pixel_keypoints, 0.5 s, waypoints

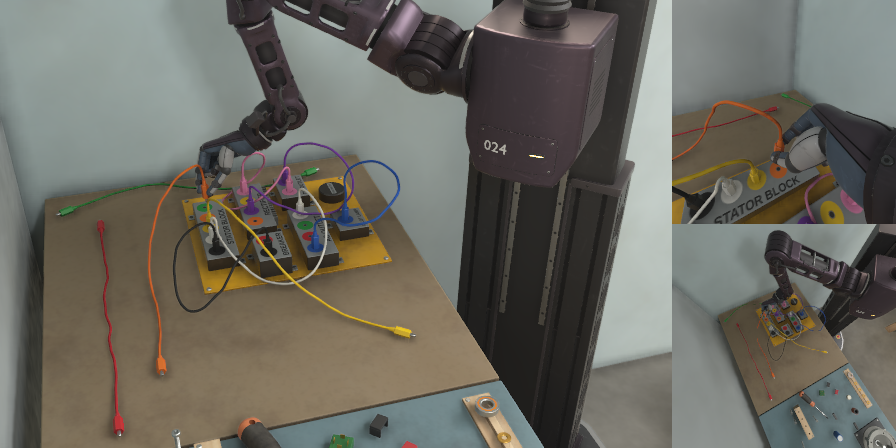R -228 -62 1466, -31 95 -4, -88 -27 40, 1, tips 13 29 104, 14 48 106, 5 38 52, -8 36 47, -18 35 42. Base. Camera 829, -1 -84 -55

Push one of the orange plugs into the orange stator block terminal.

R394374504374471512367466510t502517494i503481493m500500500r499500500l500499501
